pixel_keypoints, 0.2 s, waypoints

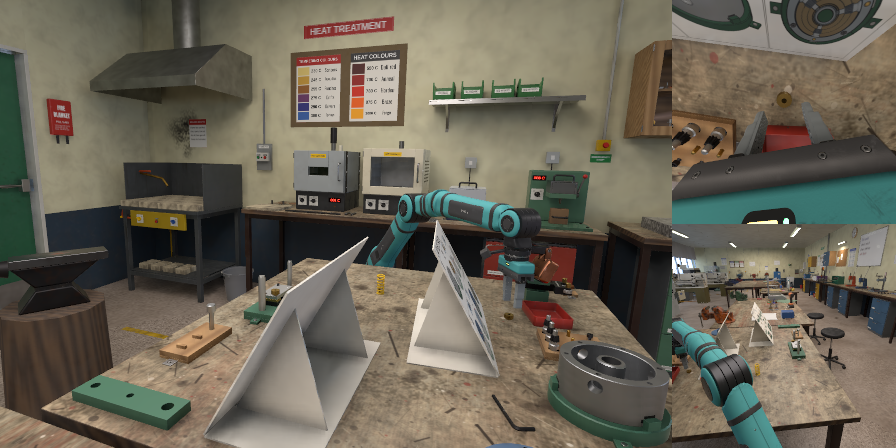R 504 217 1095, -2 99 17, -7 -17 98, 49. Base. Camera 445, 2 -99 -17

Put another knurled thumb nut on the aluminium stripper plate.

R676555501 B500500500
